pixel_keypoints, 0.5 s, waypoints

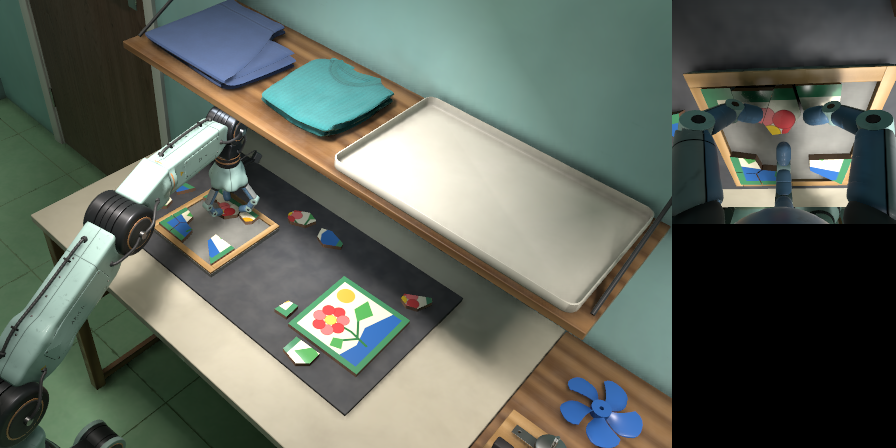R -264 -39 1664, -8 72 69, 28 68 -68, 48, tips 0 -34 135, 27 15 133, -27 15 133. Base. Camera 1178, 7 -72 -69

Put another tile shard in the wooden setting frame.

R392417501389459502399487501t500501499i502501501m498501501 B500500500
